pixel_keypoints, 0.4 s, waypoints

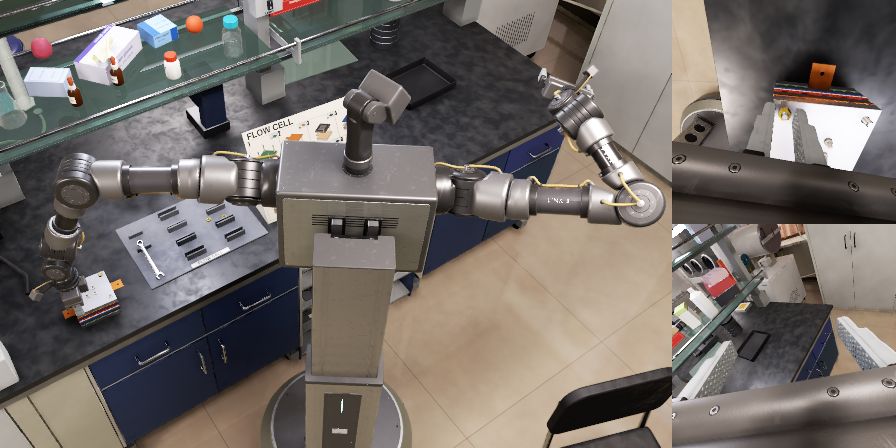R 597 -372 1759, 24 -50 83, 93 37 -4, 110. L -729 237 1909, -3 65 76, -41 -70 58, 20. Base. Camera 1710, 3 -65 -76

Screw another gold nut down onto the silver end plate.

R728310500 L233585501240620496248625505 B500500500
